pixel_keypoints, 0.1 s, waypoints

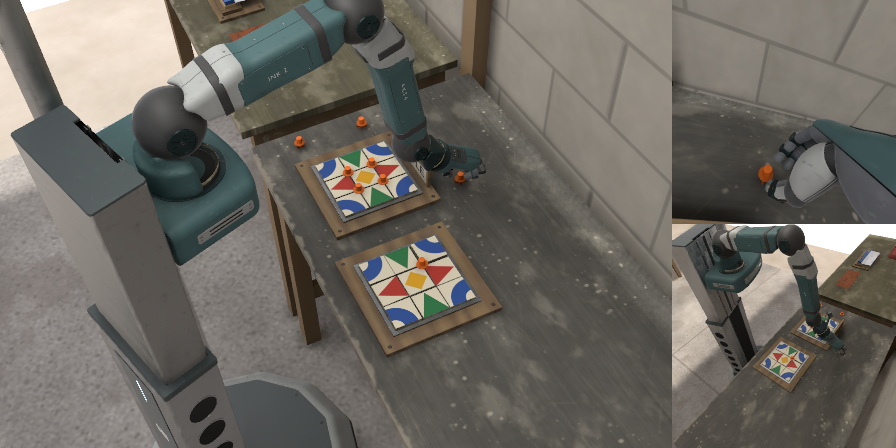R 268 -113 1794, 5 33 94, 100 -7 -2, 25, tips 15 27 124, 24 67 125, 6 66 125. Base. Camera 1340, -7 -66 -75

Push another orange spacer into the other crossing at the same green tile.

R628390514613424513631422513t500504500i500496500m500496500
